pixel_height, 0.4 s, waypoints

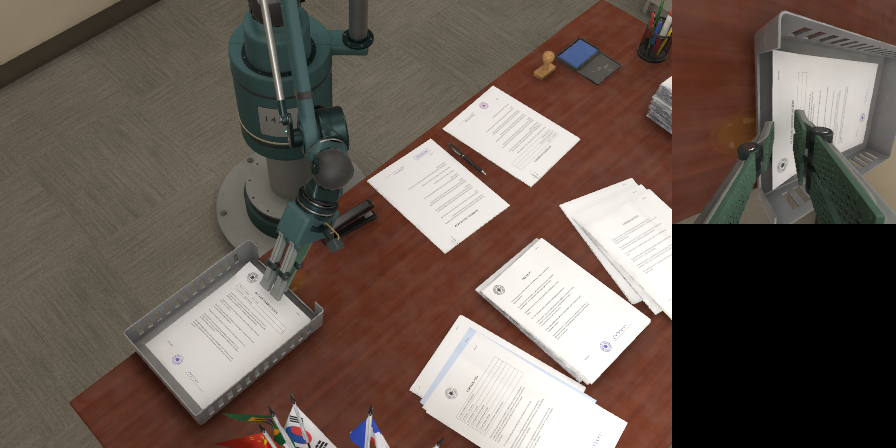R -144 1474 882, -40 84 -38, -60 -55 -58, 26. Camera 1522, -1 82 58, 100 1 0

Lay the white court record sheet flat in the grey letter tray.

R281266102507500492540
